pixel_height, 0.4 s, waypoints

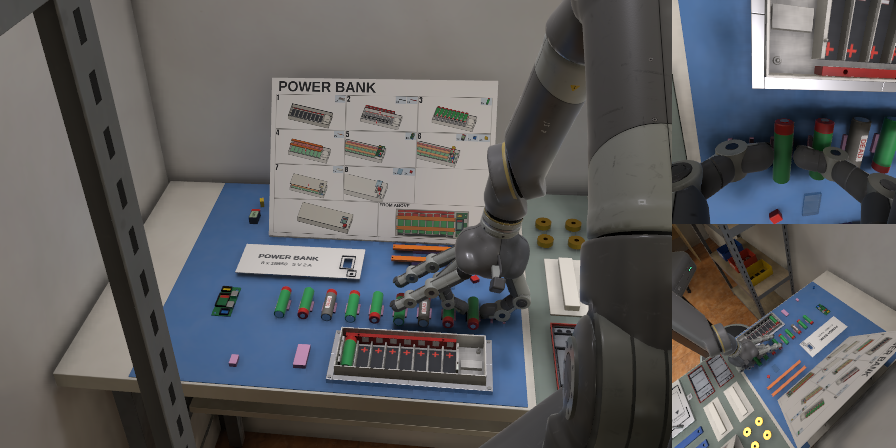R 181 849 951, -17 98 3, -97 -18 14, 17, tips 0 -22 158, 30 124 157, 0 19 160, -30 125 157. Base. Camera 860, -3 57 82, 100 5 0

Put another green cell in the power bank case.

R472311012500500500490t500505500i500499501m500495500r500500500 B500500500
